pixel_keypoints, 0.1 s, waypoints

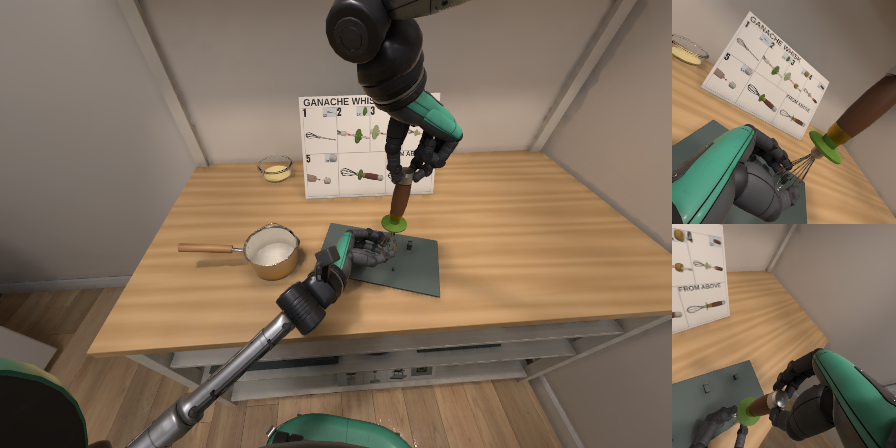R 112 -80 386, -3 71 70, 93 -24 28, 17, tips 15 30 125, 25 62 125, 6 61 125, -10 43 56, -22 41 51. L 104 46 514, 94 -1 35, 26 69 -68, 21, tips 15 -27 124, 20 -61 125, 3 -64 126, -13 -55 121, -28 -59 109. Base. Head 9 41. Camera 522, -1 -70 -72

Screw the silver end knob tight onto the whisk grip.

R591299505562422521576425483t503520494i498488496m499492497r500500500l500500500 L495535500550538510546525491t500474491i500512496m502518490r500497502l500499500 B500499500 E497500
